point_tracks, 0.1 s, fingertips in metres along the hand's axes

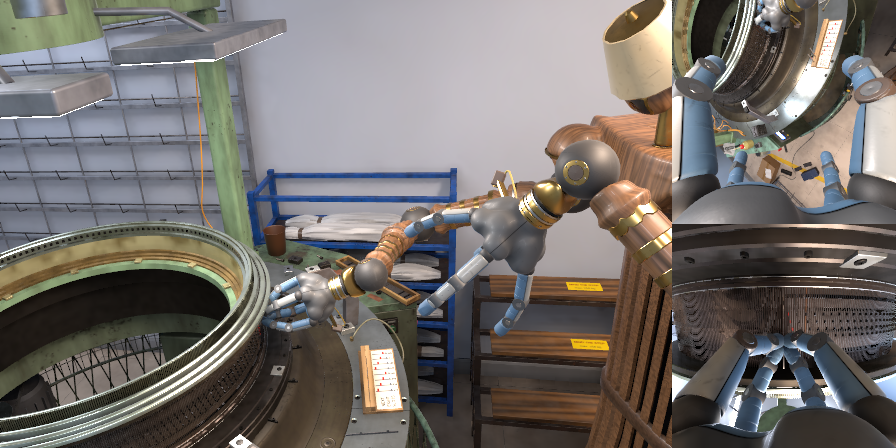R -172 229 1384, -91 38 16, -28 -30 -91, 4, tips 0 -12 178, 12 0 179, 0 11 179, -12 -1 179. L 206 91 938, -49 59 64, 57 -34 75, 195, tips 0 110 179, 110 0 179, 0 -110 179, -110 0 179. Camera 996, -7 -91 -41
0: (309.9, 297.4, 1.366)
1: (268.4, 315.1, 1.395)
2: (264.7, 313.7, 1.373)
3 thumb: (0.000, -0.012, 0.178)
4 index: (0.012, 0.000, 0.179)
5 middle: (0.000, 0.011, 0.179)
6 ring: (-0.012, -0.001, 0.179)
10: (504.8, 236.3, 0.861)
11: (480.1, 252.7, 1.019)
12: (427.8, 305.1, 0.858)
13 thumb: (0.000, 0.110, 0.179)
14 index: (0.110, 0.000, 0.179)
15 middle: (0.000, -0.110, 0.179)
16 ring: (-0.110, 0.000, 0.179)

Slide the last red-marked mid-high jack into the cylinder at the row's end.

0: (308.1, 299.3, 1.368)
1: (266.2, 316.4, 1.395)
2: (263.1, 315.3, 1.377)
3 thumb: (0.000, -0.010, 0.176)
4 index: (0.008, 0.001, 0.177)
5 middle: (-0.002, 0.006, 0.176)
6 ring: (-0.008, 0.004, 0.177)
10: (504.7, 236.5, 0.861)
11: (480.1, 252.9, 1.018)
12: (427.8, 305.2, 0.858)
